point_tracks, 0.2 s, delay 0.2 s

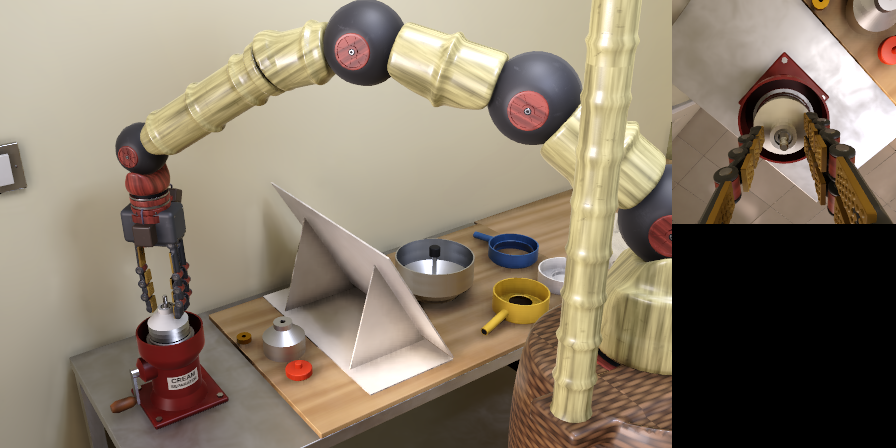R -293 133 1319, 4 90 42, 98 5 -19, 42. Camera 1656, -3 -90 -43
0: (155.2, 237.5, 1.268)
1: (147.9, 298.8, 1.325)
2: (181.8, 301.3, 1.313)

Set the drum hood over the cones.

0: (153.4, 216.0, 1.253)
1: (142.5, 278.6, 1.312)
2: (184.6, 281.2, 1.298)
